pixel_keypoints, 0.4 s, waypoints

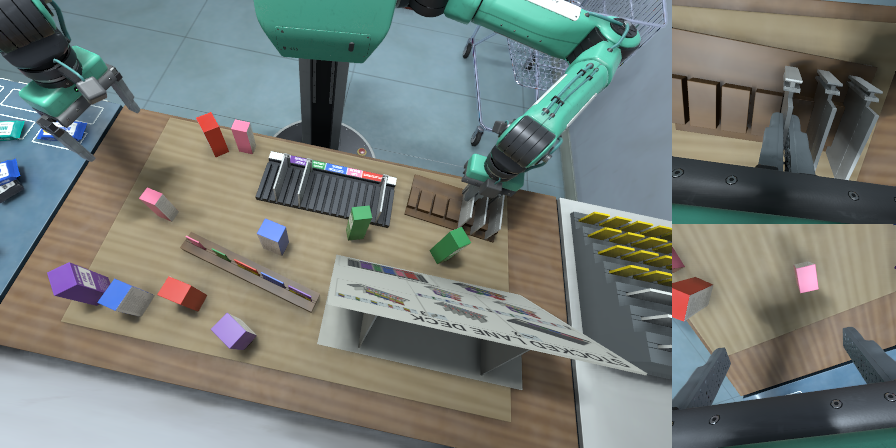R -403 -169 558, -7 38 92, -41 83 -38, 110. L 327 -66 757, -7 39 92, 95 31 -6, 3. Base. Camera 728, 7 -39 -92

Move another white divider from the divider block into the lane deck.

R224273501298320501248398500 L656384405632436419625432419 B500500500
